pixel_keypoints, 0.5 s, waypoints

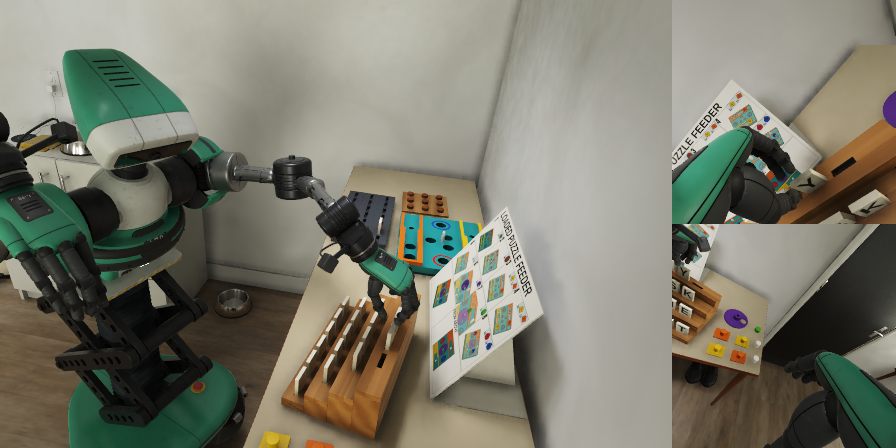R -354 81 607, -7 87 49, 86 30 -42, 96, tips 15 -12 123, 21 106 124, 4 106 125, -13 107 122, -28 104 102. L 106 174 882, 6 84 54, -93 -15 33, 17, tips 15 -31 124, 23 -63 125, 7 -63 125, -10 -41 63, -22 -40 56. Base. Camera 755, 7 -87 -48

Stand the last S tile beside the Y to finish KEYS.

R215468501 L534486684526550670543554673t500501500i500499500m500499500r500500503l501501504 B500500500
